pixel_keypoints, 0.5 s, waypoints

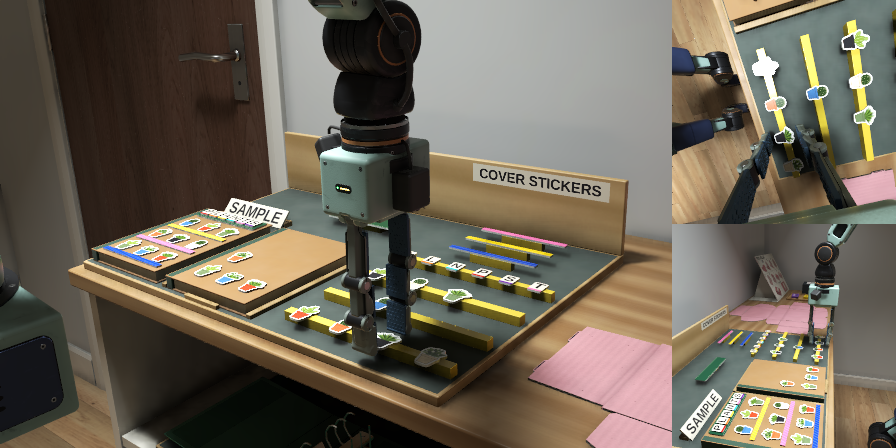R 46 99 785, 5 94 32, 66 -27 70, 43. Camera 400, -6 -94 -33

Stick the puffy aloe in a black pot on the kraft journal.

R540485503525671503563636502
